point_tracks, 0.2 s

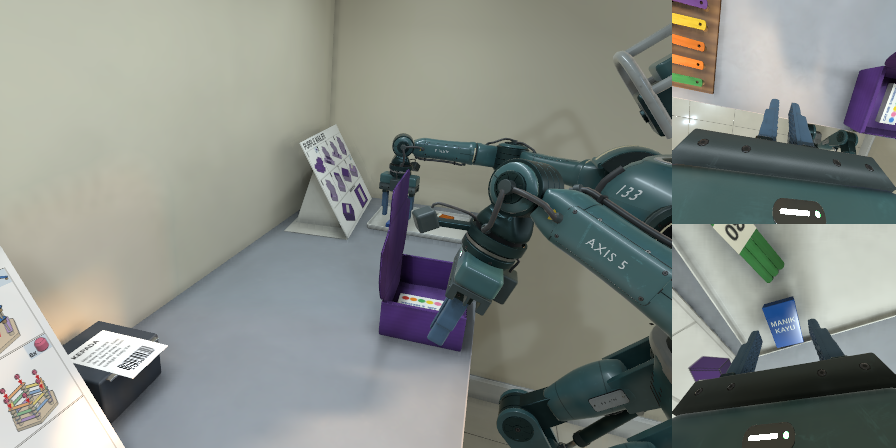R 186 -34 1360, -4 94 35, 90 19 -40, 65. L 134 135 574, -35 83 42, 33 -31 89, 15. Base. Camera 480, 5 -94 -35
0: (399.3, 173.8, 1.319)
1: (382.6, 209.4, 1.377)
2: (409.0, 214.4, 1.343)
10: (484.8, 252.9, 0.523)
11: (440.5, 320.8, 0.589)
12: (437.1, 335.1, 0.558)
base: (0.000, 0.000, 0.000)

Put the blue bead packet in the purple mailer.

0: (398.8, 182.5, 1.328)
1: (382.1, 217.6, 1.386)
2: (408.4, 222.8, 1.352)
10: (484.8, 252.8, 0.523)
11: (440.4, 320.8, 0.589)
12: (437.1, 335.0, 0.558)
